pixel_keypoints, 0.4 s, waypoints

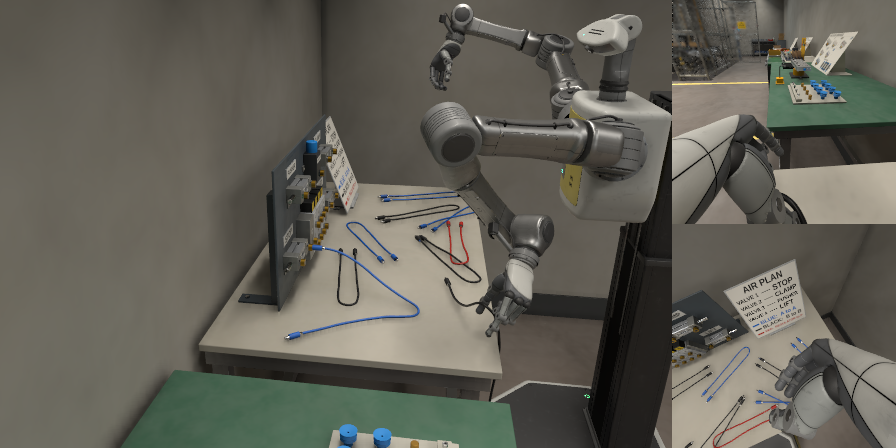R 359 -479 1985, 0 89 -45, -51 39 77, 24, tips 15 30 134, 25 71 135, 6 70 135, -11 71 131. L 325 208 1287, -55 78 29, -5 -37 93, 53, tips 11 -3 133, 16 -96 135, 7 -47 81, -11 -43 71. Base. Camera 759, 0 -93 -37

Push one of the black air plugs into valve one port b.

R602246500610280498600293502t500499499i500500500m500501500r500500500 L682578500643629497651652502t500498500i500499500m500499499r500500500 B500501500
